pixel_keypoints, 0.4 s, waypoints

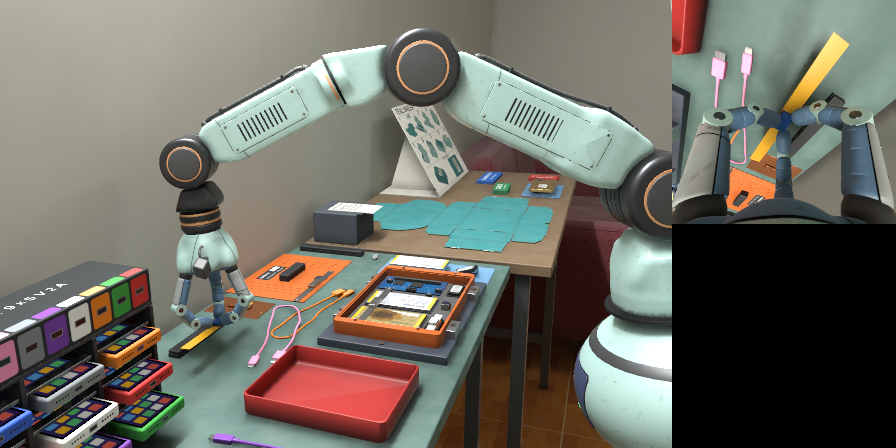R -177 152 981, 12 97 23, -92 2 40, 18, tips 0 -13 132, 16 9 132, -17 9 132. Base. Camera 445, -3 -96 -26

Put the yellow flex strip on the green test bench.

R371572511390682513377681507t500507495i486493490m513495492
